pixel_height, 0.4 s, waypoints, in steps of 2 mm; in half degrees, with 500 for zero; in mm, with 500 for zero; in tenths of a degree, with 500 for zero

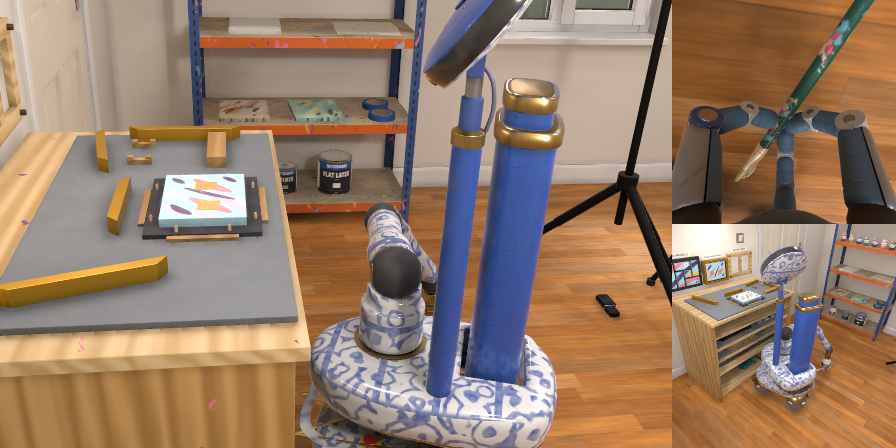R 313 1309 1846, 0 100 0, 96 0 -26, 6, tips 0 -15 131, 6 5 130, -7 6 130. Base. Camera 1391, 2 43 90, 100 -3 0

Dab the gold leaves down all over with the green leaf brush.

R424347050500499500494t500509494i496491494m503491495 B500500500
